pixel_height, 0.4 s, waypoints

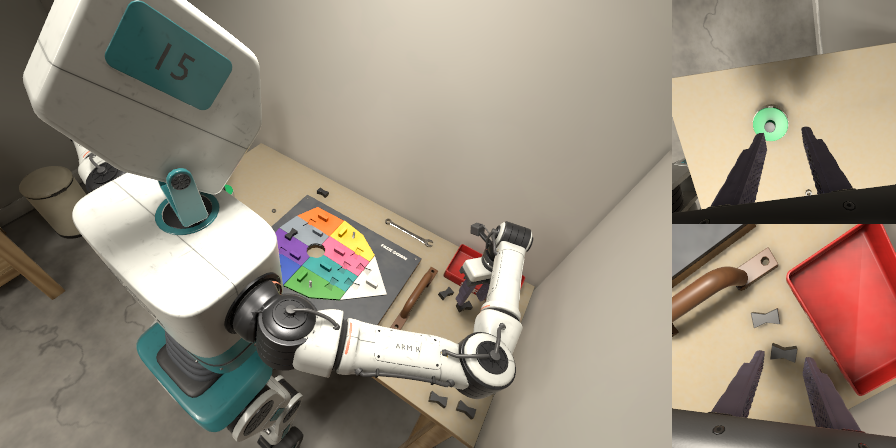R 402 821 451, 0 100 0, 97 0 23, 50. L -333 745 876, 1 100 -1, 58 0 81, 46. Base. Camera 882, 4 76 64, 100 -5 0

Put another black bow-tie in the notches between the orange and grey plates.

R464304019499500501500 L220160137501500500500
